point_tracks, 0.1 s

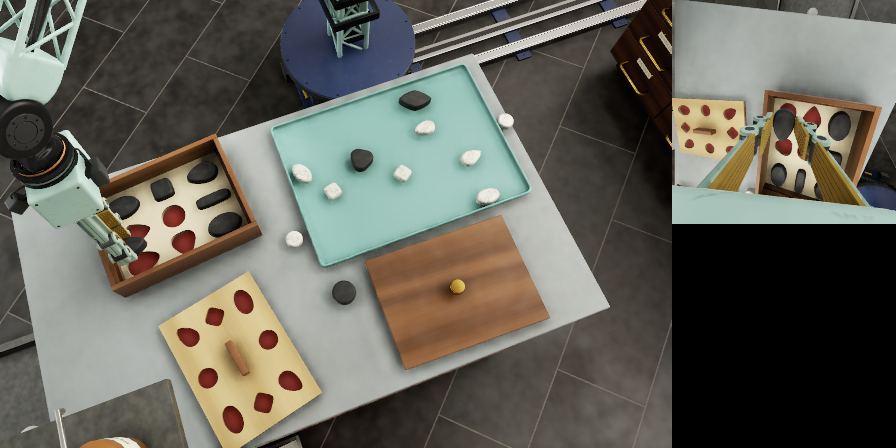R -400 36 1023, 12 52 85, -42 -75 52, 43. Camera 1083, -2 -33 -94
0: (87.1, 207.1, 0.921)
1: (122.9, 255.4, 1.007)
2: (115.7, 229.5, 1.039)

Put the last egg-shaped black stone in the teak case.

0: (94.8, 214.5, 0.947)
1: (128.8, 260.0, 1.034)
2: (122.1, 236.5, 1.064)
